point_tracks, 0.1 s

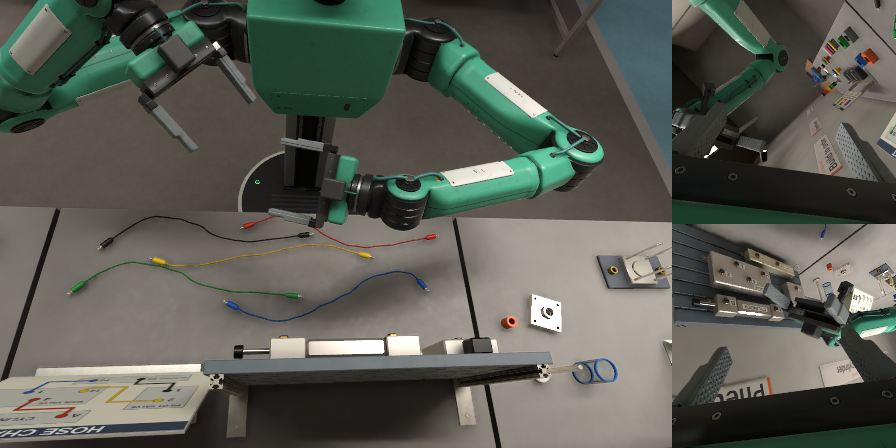R -175 -158 565, 56 71 42, 62 -70 35, 110. L -91 -79 644, -97 -21 12, -19 97 14, 110. Base. Camera 939, 13 -44 -89
0: (157.3, 44.9, 0.515)
1: (185.4, 145.0, 0.542)
2: (248.8, 92.5, 0.588)
10: (350.1, 191.0, 0.630)
11: (275.1, 214.1, 0.653)
12: (288.2, 138.9, 0.636)
base: (0.000, 0.000, 0.000)

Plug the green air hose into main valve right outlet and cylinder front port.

0: (157.1, 44.6, 0.515)
1: (185.2, 144.7, 0.542)
2: (248.6, 92.3, 0.588)
10: (321.1, 191.0, 0.658)
11: (261.1, 211.0, 0.720)
12: (276.3, 143.8, 0.709)
